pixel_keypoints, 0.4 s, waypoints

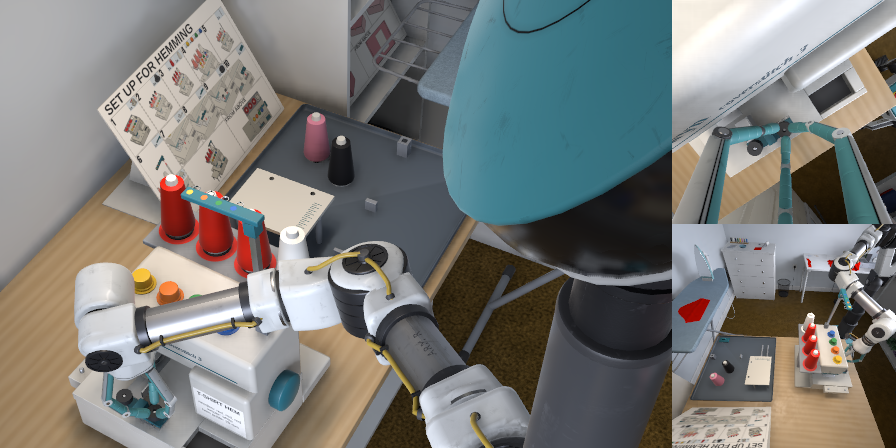R -284 284 1599, 8 64 77, -7 77 -63, 14, tips 0 -15 199, 12 7 199, -8 8 198. Base. Camera 2243, 0 -69 -72

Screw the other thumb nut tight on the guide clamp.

R301712504332765500307781508t500500500i500500500m488497504 B500500500
